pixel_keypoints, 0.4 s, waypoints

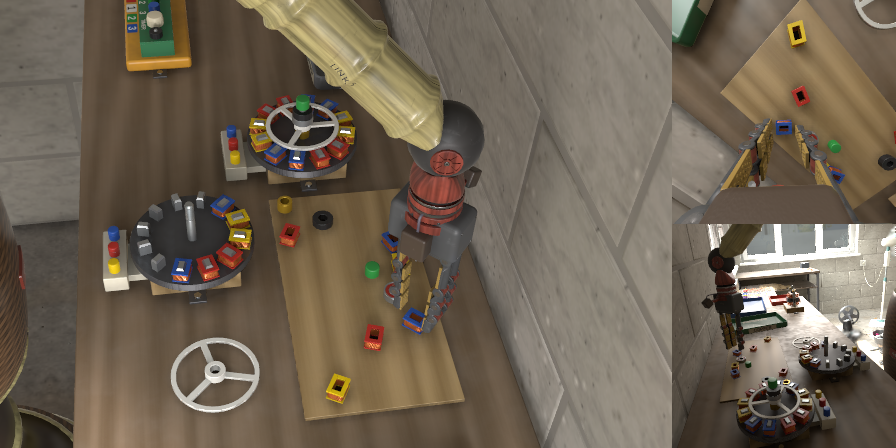R 106 100 1206, -4 69 72, -84 -42 36, 37. Camera 984, 4 -69 -72

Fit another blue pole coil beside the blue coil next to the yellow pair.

R589539514593642515566620511
